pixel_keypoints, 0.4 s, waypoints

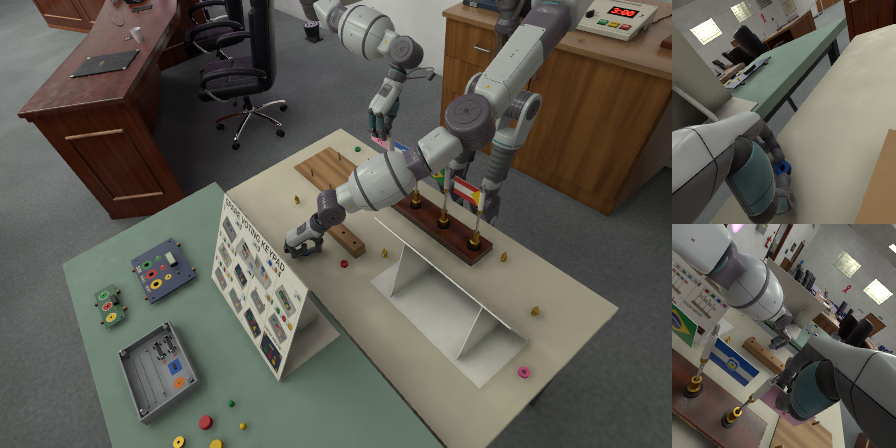R 156 -301 1288, 5 67 74, -74 53 -42, 0, tips 21 49 153, 34 68 154, 9 65 154. L -102 104 1319, 13 66 74, 98 -18 -1, 9, tips 24 -36 133, 27 -77 135, 9 -54 84. Base. Camera 1017, -14 -67 -73

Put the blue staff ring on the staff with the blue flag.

R547315500t499504499i500499500m500497499 L462509499471543499466544499t501498499i501503499m500499497 B500500500
